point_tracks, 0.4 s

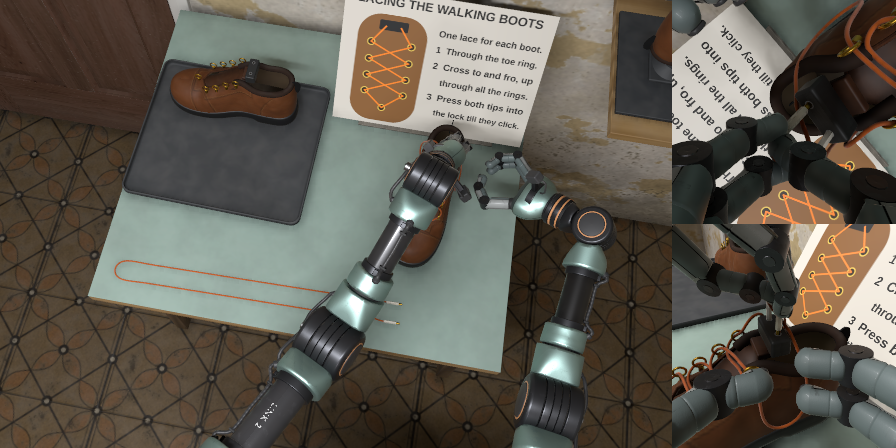R 280 -101 1337, -72 -47 51, 63 -75 20, 12, tips 0 -15 129, 12 14 131, -12 14 131. L 215 -145 1341, 27 -32 91, -77 49 40, 0, tips 0 -1 142, 12 -6 147, -12 5 142. Base. Camera 2144, 1 -36 -93
0: (536.4, 198.8, 1.276)
1: (477.0, 176.2, 1.334)
2: (486.8, 164.1, 1.341)
3: (0.000, -0.015, 0.129)
4: (0.012, 0.014, 0.131)
5: (-0.012, 0.014, 0.131)
10: (439.2, 161.8, 1.232)
11: (443.5, 149.7, 1.345)
12: (452.3, 144.1, 1.337)
13: (0.000, -0.001, 0.142)
14: (0.012, -0.006, 0.147)
15: (-0.012, 0.005, 0.142)
base: (0.000, 0.000, 0.000)

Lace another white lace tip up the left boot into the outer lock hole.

0: (536.4, 198.7, 1.277)
1: (477.0, 176.0, 1.335)
2: (486.7, 164.1, 1.341)
10: (438.4, 163.6, 1.242)
11: (442.5, 151.7, 1.355)
12: (451.2, 146.2, 1.347)
13: (0.000, -0.021, 0.129)
14: (0.012, 0.018, 0.134)
15: (-0.012, 0.017, 0.135)
